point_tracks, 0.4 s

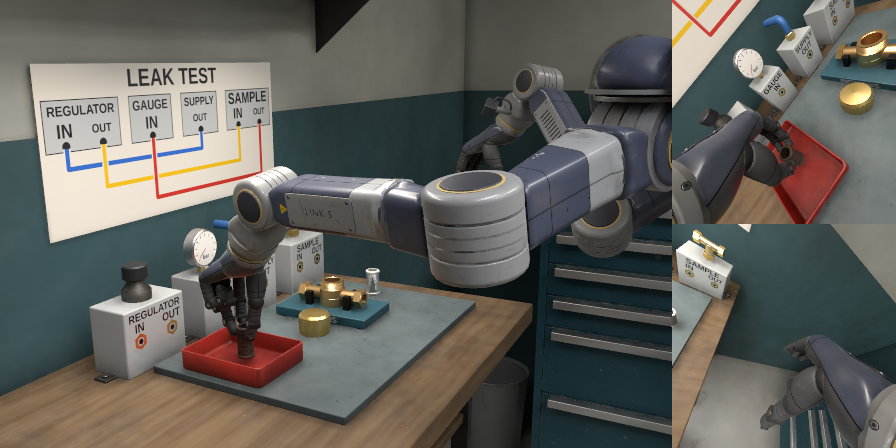R 288 -69 1370, 2 97 22, -64 -16 75, 96, tips 15 -12 123, 21 106 124, 4 106 125, -13 107 122, -28 104 102. L -132 149 986, 2 97 22, 59 17 -79, 18, tips 15 -29 124, 24 -63 125, 6 -62 125, -10 -43 56, -22 -42 51. Base. Camera 427, -2 -97 -22
0: (480.6, 128.1, 1.344)
1: (503.1, 192.1, 1.327)
2: (456.6, 185.2, 1.414)
3: (0.015, -0.012, 0.123)
4: (0.021, 0.106, 0.124)
5: (0.004, 0.106, 0.125)
6: (-0.013, 0.107, 0.122)
7: (-0.028, 0.104, 0.102)
10: (238.7, 245.7, 0.960)
11: (249.7, 330.4, 0.971)
12: (237.0, 322.8, 1.001)
13: (0.015, -0.029, 0.124)
14: (0.024, -0.063, 0.125)
15: (0.006, -0.062, 0.125)
16: (-0.010, -0.043, 0.056)
17: (-0.022, -0.042, 0.051)
base: (0.000, 0.000, 0.000)

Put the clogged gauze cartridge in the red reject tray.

0: (480.6, 128.1, 1.343)
1: (503.1, 192.1, 1.326)
2: (456.6, 185.2, 1.413)
10: (238.9, 249.1, 0.961)
11: (247.3, 332.2, 0.978)
12: (239.4, 327.4, 0.997)
13: (0.016, -0.044, 0.120)
14: (0.023, -0.056, 0.123)
15: (0.005, -0.056, 0.122)
17: (-0.021, -0.041, 0.051)
